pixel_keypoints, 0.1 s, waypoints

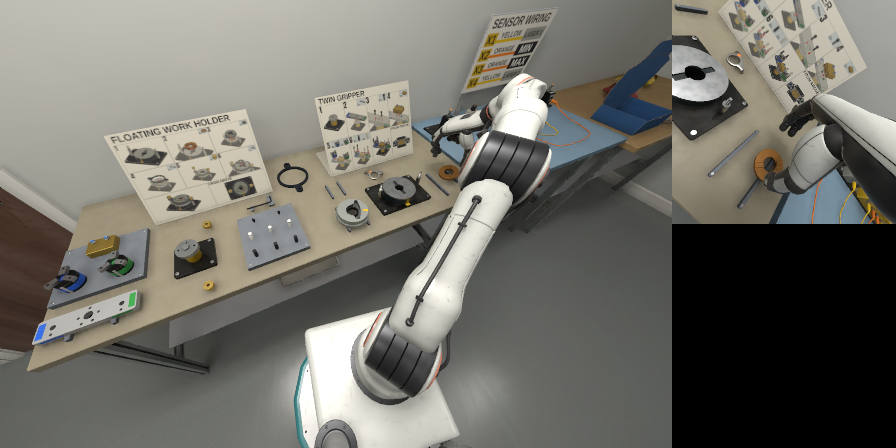R 442 -261 871, 20 55 81, -63 -57 54, 88, tips 22 12 177, 33 121 178, 9 121 178, -14 57 94, -30 55 85. Base. Camera 1478, 0 -62 -78

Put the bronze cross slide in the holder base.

R624371550631417544604399547t500500500i500501500m500500500r500500500l500500500
